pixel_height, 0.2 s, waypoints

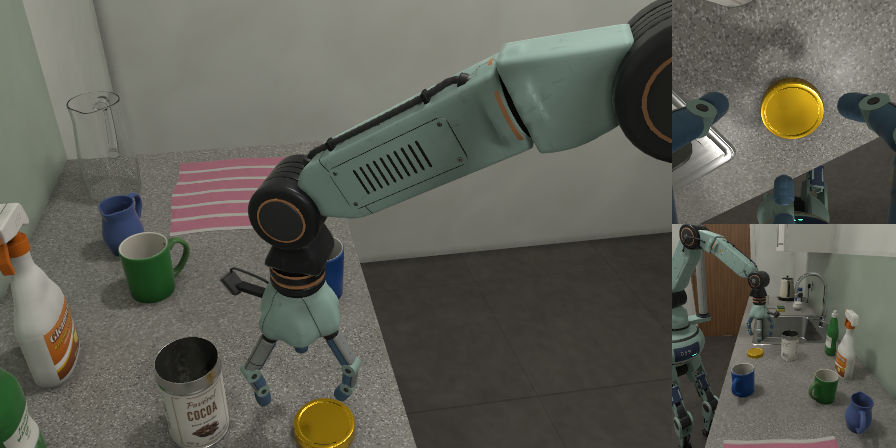R -45 565 510, -1 100 1, 82 0 57, 88, tips 0 -53 147, 45 26 147, -45 26 147. Camera 672, 0 56 83, 100 1 0

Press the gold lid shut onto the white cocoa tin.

R311386086500500500513t500494500i506503500m494504500
